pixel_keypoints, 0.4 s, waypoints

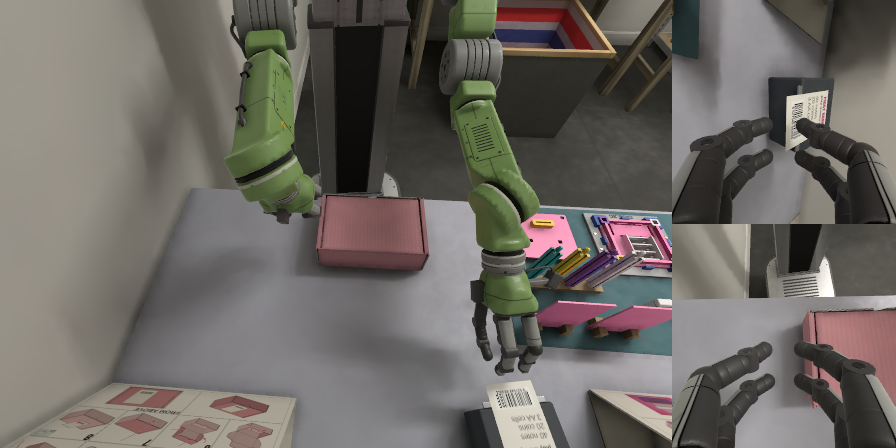R -78 -39 648, 4 13 99, 100 5 -5, 20, tips 19 -19 146, 18 18 146, -18 18 147, -18 -18 147. L 271 215 524, 11 98 17, 4 17 -98, 22, tips 18 19 147, 18 -19 146, -18 -19 146, -18 19 146. Base. Camera 661, -1 -55 -84

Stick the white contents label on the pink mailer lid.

R449449500448469500471470500t500500501i500500500m500500500r500500500 L670638498679754498666731490t500500500i500500500m500500500r500500500
